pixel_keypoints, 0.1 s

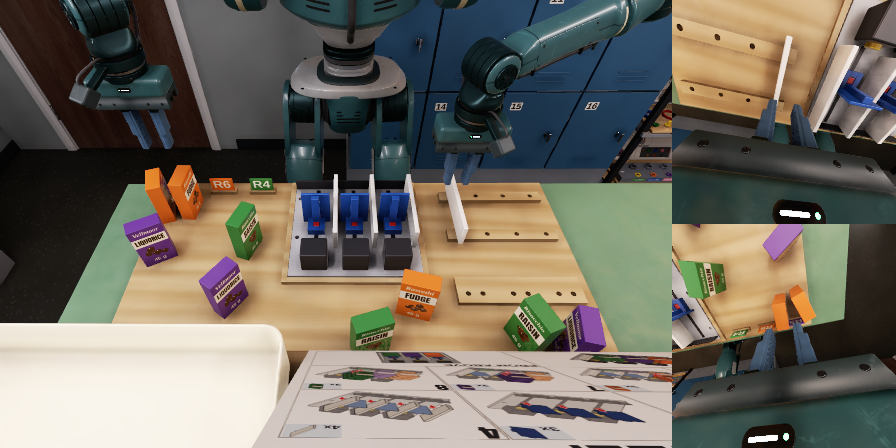R -301 -141 653, 1 64 77, -100 0 1, 26. L 218 -85 702, 1 65 76, -100 0 1, 21. Base. Camera 1447, -1 -65 -76

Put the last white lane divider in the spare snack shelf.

R291273500 L641355517612436515634436515 B500500500
